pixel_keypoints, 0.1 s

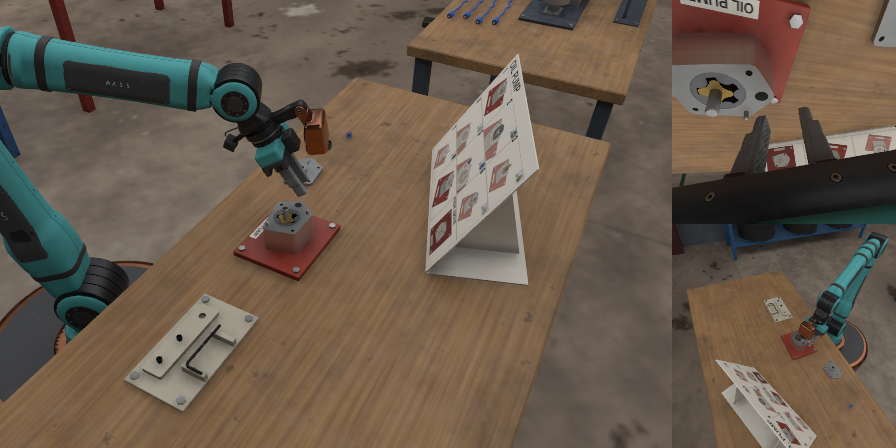R -70 -80 1166, 47 68 57, 5 -66 75, 32. Camera 815, 1 -75 -66

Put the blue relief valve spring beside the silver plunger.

R444344536475420538474399536
